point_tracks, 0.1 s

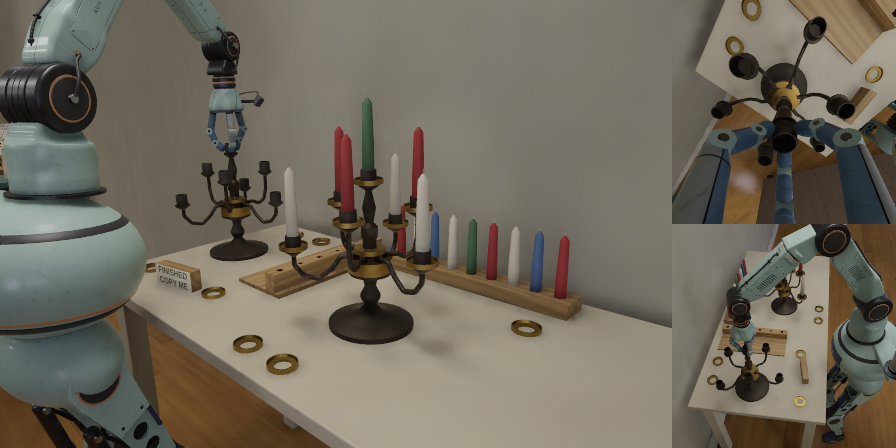R -285 -210 1380, 4 96 26, -63 23 -75, 28, tips 0 -21 147, 20 12 146, -19 11 146. Base. Camera 1172, -3 -96 -26
0: (224.8, 98.9, 1.348)
1: (235.8, 143.9, 1.397)
2: (221.8, 145.9, 1.362)
3: (0.000, -0.021, 0.147)
4: (0.020, 0.012, 0.146)
5: (-0.019, 0.011, 0.146)
base: (0.000, 0.000, 0.000)

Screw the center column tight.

0: (224.7, 99.0, 1.348)
1: (235.1, 144.0, 1.395)
2: (222.5, 145.9, 1.363)
3: (0.000, -0.019, 0.146)
5: (-0.018, 0.009, 0.147)
